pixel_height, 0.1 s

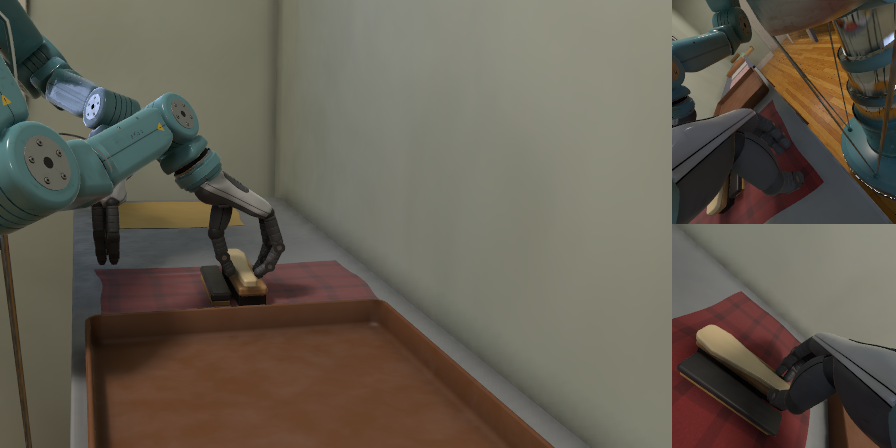R -118 306 1145, 0 100 3, 97 -1 22, 23, tips 15 29 124, 21 67 125, 4 67 125. L -332 314 1240, 0 100 -1, -26 1 97, 40, tips 15 -20 124, 21 -74 125, 4 -75 125. Base. Camera 353, 1 21 98, 100 -3 0

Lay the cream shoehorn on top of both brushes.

R242265047500500500505t500496500i500504500m500505500 L105250039500500500501t500500500i500500500m500500500 B500500500
